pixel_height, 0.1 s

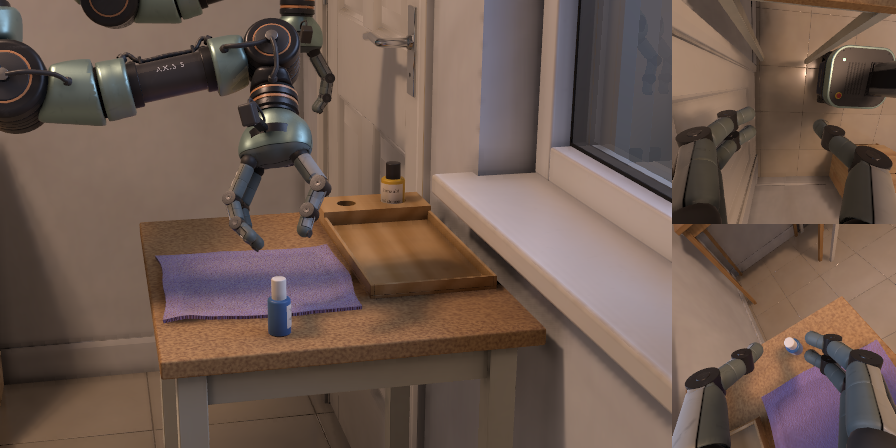R -68 390 1228, 5 75 -66, -94 25 22, 46, tips 0 -32 146, 12 31 147, -12 31 147. L -71 376 1894, -3 99 -15, -98 -6 -20, 64, tips 0 41 146, 12 -40 147, -12 -40 147. Base. Camera 510, 0 30 95, 100 0 0

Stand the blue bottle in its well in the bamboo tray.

R277232116523507496501t500500500i500500500m500500500 L294102134500500500501t500500500i500499500m500499500 B500500500
